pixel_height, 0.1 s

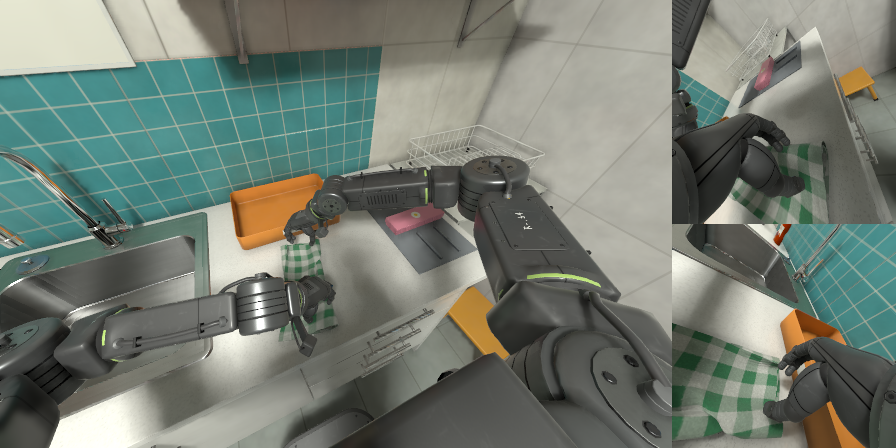R -98 485 421, 1 100 2, -96 0 28, 44, tips 13 11 104, 20 68 105, 5 67 105, -9 34 55, -18 33 50. L -38 483 220, -1 100 3, -60 1 -80, 43, tips 12 -11 105, 20 -67 105, 5 -67 105, -8 -34 56, -18 -33 50. Base. Camera 538, 0 70 71, 100 0 0

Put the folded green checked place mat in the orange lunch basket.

R300240054500555502501t500500500i500500500m500500500r500500500l501500500 L320307057501464499499t500500500i500500500m500500500r500500500l500500500 B500500500
